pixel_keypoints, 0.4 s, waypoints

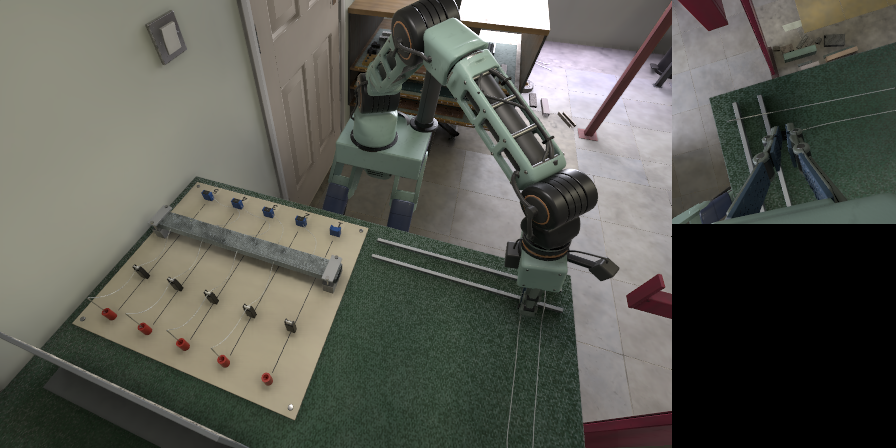R 375 155 642, 26 67 69, -36 73 -58, 10. Base. Camera 644, -2 -62 -78

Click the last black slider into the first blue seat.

R660524501657576496655589506 B500500500
